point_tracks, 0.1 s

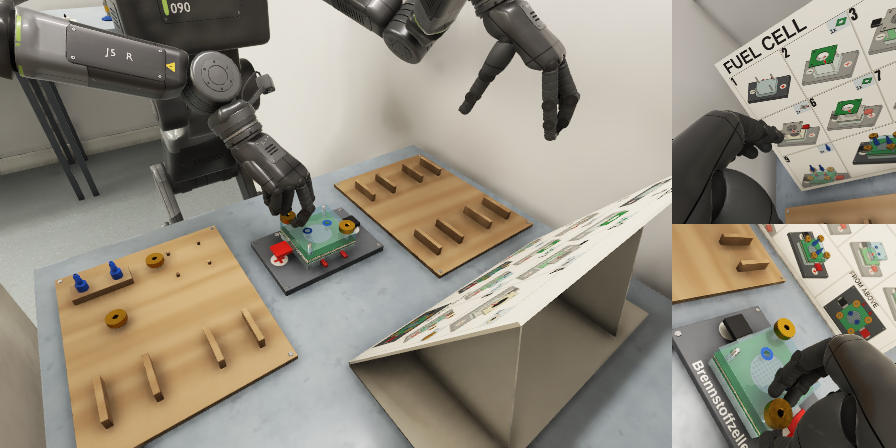R -80 -18 620, -3 76 64, 89 32 -33, 28, tips 16 24 124, 25 67 126, 6 67 126, -10 42 56, -22 42 51. L 235 -146 516, -3 77 64, -80 -40 44, 96, tips 15 12 123, 21 -106 124, 4 -106 125, -13 -107 122, -28 -105 102. Base. Camera 446, 3 -77 -64
0: (282.0, 146.7, 0.543)
1: (274.0, 207.4, 0.628)
2: (298.7, 216.5, 0.612)
3: (0.016, 0.024, 0.124)
4: (0.025, 0.067, 0.126)
5: (0.006, 0.067, 0.126)
6: (-0.010, 0.042, 0.056)
7: (-0.022, 0.042, 0.051)
10: (540.2, 18.7, 0.439)
11: (466.1, 105.4, 0.541)
12: (551.5, 128.8, 0.490)
13: (0.015, 0.012, 0.123)
14: (0.021, -0.106, 0.124)
15: (0.004, -0.106, 0.125)
16: (-0.013, -0.107, 0.122)
17: (-0.028, -0.105, 0.102)
base: (0.000, 0.000, 0.000)

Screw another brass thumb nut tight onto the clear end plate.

0: (281.5, 147.0, 0.542)
1: (272.0, 211.2, 0.621)
2: (301.0, 213.5, 0.618)
3: (0.016, 0.025, 0.124)
4: (0.024, 0.069, 0.126)
5: (0.006, 0.069, 0.126)
6: (-0.010, 0.041, 0.062)
7: (-0.021, 0.040, 0.056)
10: (540.2, 18.5, 0.439)
11: (466.1, 105.2, 0.541)
12: (551.5, 128.7, 0.490)
16: (-0.013, -0.106, 0.122)
